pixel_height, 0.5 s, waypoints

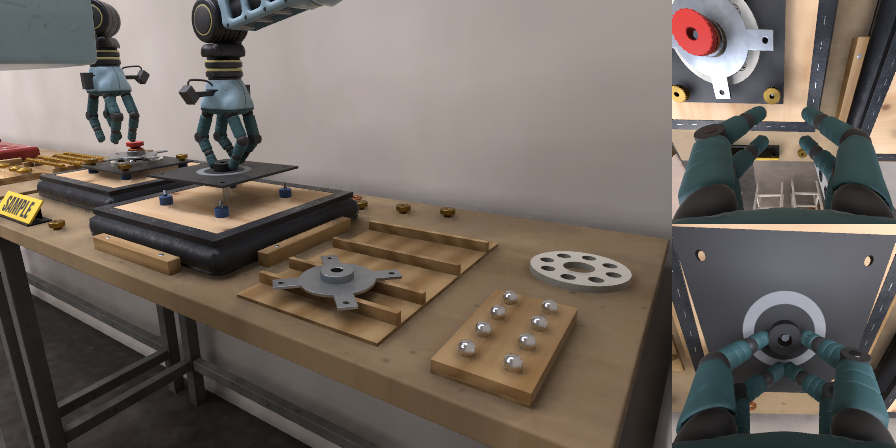R -185 136 828, -2 100 2, -85 -3 53, 29, tips 18 -22 130, 19 23 131, -19 5 126, -19 -5 126. L -455 106 1000, -1 100 0, 80 0 -60, 36, tips 18 26 131, 19 -26 131, -19 -26 131, -19 26 131. Base. Camera 255, -1 30 95, 100 3 0

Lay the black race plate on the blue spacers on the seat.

R230165108500500500485t500524490i500461478m500481488r500519488 L115134148i500500500m500500500r500500499 B500500500
